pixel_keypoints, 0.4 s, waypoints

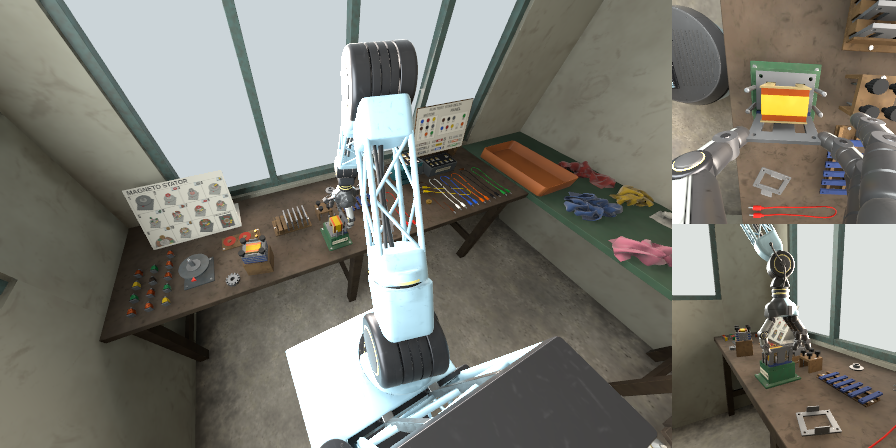R 40 -38 1068, 0 65 76, -37 -71 60, 90, tips 0 -58 176, 30 95 176, 0 55 178, -30 96 176. Camera 924, 0 -65 -76

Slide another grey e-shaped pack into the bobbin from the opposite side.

R512459512515497515507477507t500515499i500500500m500477498r500500500
